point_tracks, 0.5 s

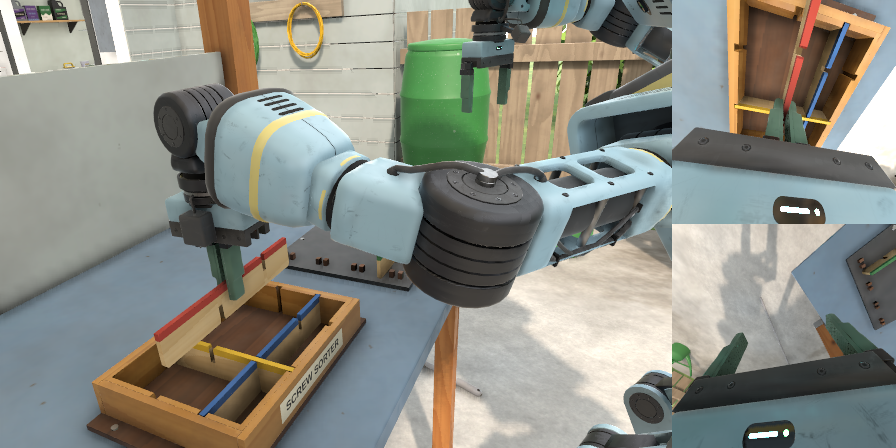R 311 -253 1009, 5 92 38, -78 28 -56, 110. L -131 79 604, 8 92 39, 90 10 -43, 5. Base. Camera 1207, -6 -92 -38
0: (488.0, 39.9, 0.964)
1: (502.5, 97.3, 1.046)
2: (464.6, 105.9, 0.973)
10: (212.5, 195.8, 0.557)
11: (238.0, 288.0, 0.598)
12: (222.1, 284.9, 0.609)
base: (0.000, 0.000, 0.000)

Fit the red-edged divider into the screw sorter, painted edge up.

10: (204.9, 214.5, 0.553)
11: (228.6, 306.3, 0.594)
12: (215.7, 303.5, 0.602)
